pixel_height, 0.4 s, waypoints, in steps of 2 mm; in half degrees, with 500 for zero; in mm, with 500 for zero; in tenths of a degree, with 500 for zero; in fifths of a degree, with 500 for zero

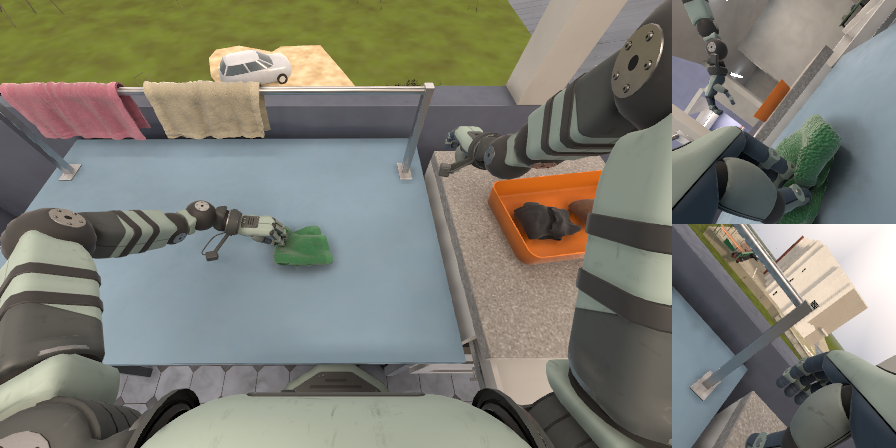R 263 457 474, 0 96 30, 1 -30 96, 50, tips 12 8 104, 18 70 106, 3 70 105, -10 71 102. L -145 648 357, 49 87 1, -87 49 2, 4, tips 14 -26 105, 19 -43 106, 3 -42 108, -11 -39 102. Base. Head 0 57. Camera 1476, 0 84 54, 100 0 0

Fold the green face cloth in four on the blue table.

R450156510t500500500r500500500 L279242413499499501497t502467484i497519490m502510493r500497501 B500500500
